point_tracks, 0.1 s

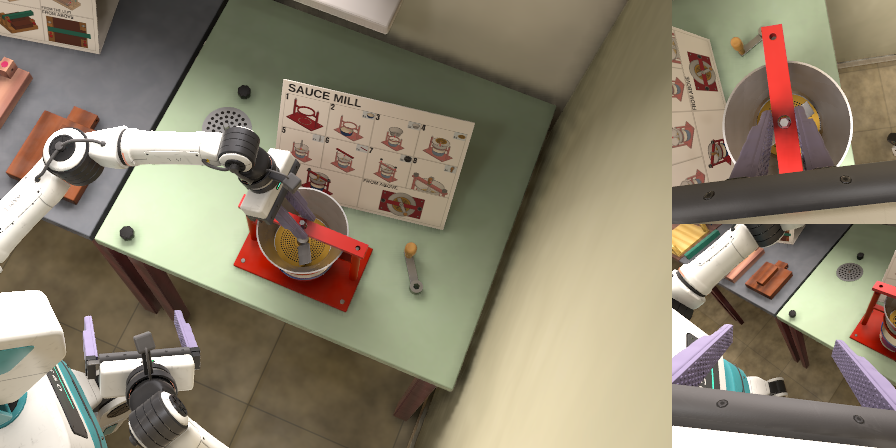R -320 157 1276, -34 -39 86, 93 -3 36, 128. L -62 1 1545, 39 49 78, -39 86 -34, 28. Base. Camera 1651, 2 -35 -94
0: (143.6, 363.1, 1.173)
1: (84.8, 325.5, 1.249)
2: (180.2, 318.8, 1.302)
10: (274.8, 191.2, 1.451)
11: (297.4, 234.3, 1.537)
12: (307.6, 212.8, 1.553)
base: (0.000, 0.000, 0.000)

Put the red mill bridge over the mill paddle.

0: (143.8, 363.0, 1.173)
1: (84.9, 325.3, 1.249)
2: (180.4, 318.7, 1.302)
10: (274.7, 192.2, 1.455)
11: (300.4, 228.9, 1.546)
12: (304.7, 219.8, 1.552)
